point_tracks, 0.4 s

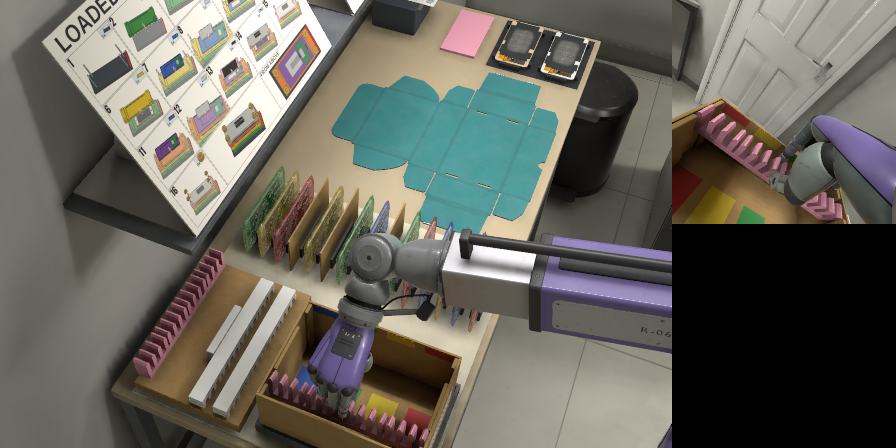R 14 266 1178, -6 75 66, -42 58 -69, 0, tips 16 32 122, 16 60 122, 7 33 70, -8 29 64, -17 31 56. Base. Camera 1205, 0 -63 -77
0: (350.2, 351.4, 1.098)
1: (347.4, 398.8, 1.185)
2: (341.7, 408.9, 1.171)
3: (0.016, 0.032, 0.122)
4: (0.016, 0.060, 0.122)
5: (0.007, 0.033, 0.070)
6: (-0.008, 0.029, 0.064)
7: (-0.017, 0.031, 0.056)
base: (0.000, 0.000, 0.000)

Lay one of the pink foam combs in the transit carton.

0: (349.2, 366.6, 1.128)
1: (347.2, 411.1, 1.215)
2: (341.7, 421.2, 1.202)
3: (0.018, 0.043, 0.119)
4: (0.018, 0.048, 0.119)
6: (-0.008, 0.029, 0.063)
7: (-0.017, 0.031, 0.057)
